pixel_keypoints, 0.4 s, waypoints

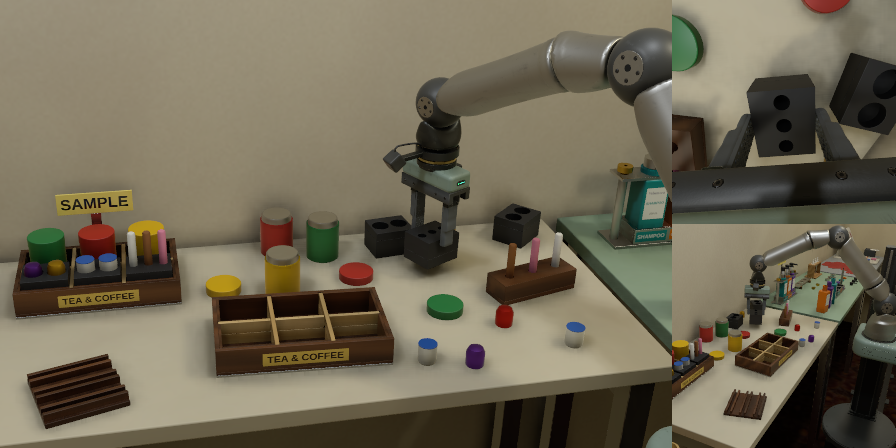R 159 12 1539, -2 90 44, -63 -35 70, 57. Camera 1573, 2 -90 -44

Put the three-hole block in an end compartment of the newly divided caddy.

R587386455595504456571479457
